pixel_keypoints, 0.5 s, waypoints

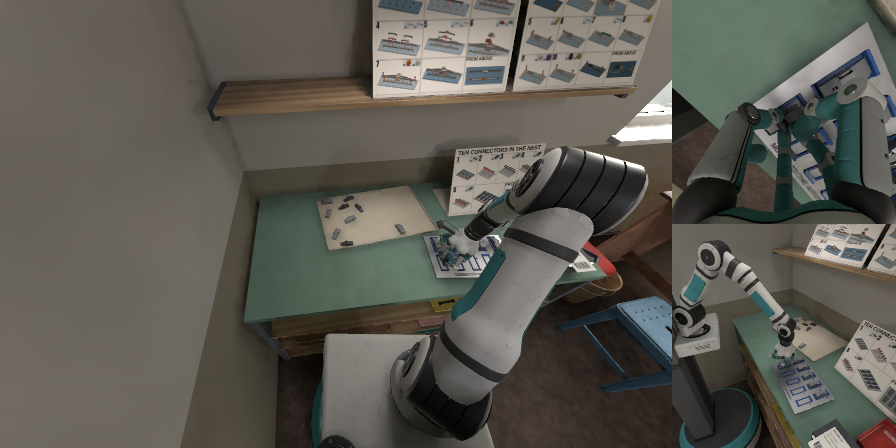R 425 130 863, -21 64 74, 98 12 17, 12, tips 0 -15 146, 25 -8 108, 8 11 146, -8 11 146, -25 -9 108. Base. Camera 794, 0 -64 -77

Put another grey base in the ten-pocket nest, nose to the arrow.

R624521508606549508610549505t500508496i500500500m497493496r502494497l500500501 B500500500
